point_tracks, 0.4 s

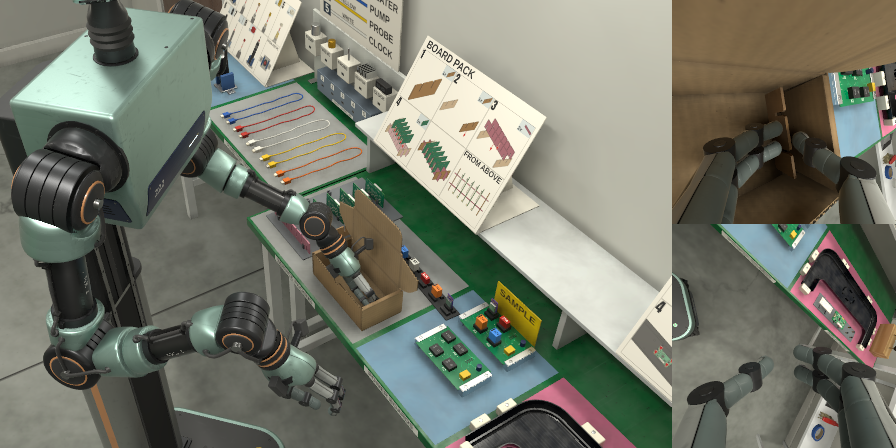R -21 294 1246, 49 64 60, 83 -14 -54, 20, tips 0 -19 145, 12 18 146, -12 18 146. L 83 180 1752, 54 80 26, 26 13 -96, 10, tips 0 17 146, 12 -10 146, -12 -10 147. Base. Camera 1341, 0 -75 -67
0: (283.6, 363.3, 1.175)
1: (312.5, 401.7, 1.257)
2: (332.3, 401.4, 1.236)
3: (0.000, -0.019, 0.145)
4: (0.012, 0.018, 0.146)
5: (-0.012, 0.018, 0.146)
10: (343.0, 259.9, 1.721)
11: (373.1, 302.1, 1.738)
12: (369.1, 299.2, 1.766)
13: (0.000, 0.017, 0.146)
14: (0.012, -0.010, 0.146)
15: (-0.012, -0.010, 0.147)
base: (0.000, 0.000, 0.000)

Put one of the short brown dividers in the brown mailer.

0: (283.7, 363.5, 1.175)
1: (312.4, 401.8, 1.257)
2: (332.6, 401.6, 1.235)
3: (0.000, -0.020, 0.145)
10: (342.4, 255.8, 1.715)
11: (372.6, 298.2, 1.731)
12: (368.6, 295.4, 1.760)
13: (0.000, 0.018, 0.145)
base: (0.000, 0.000, -0.001)
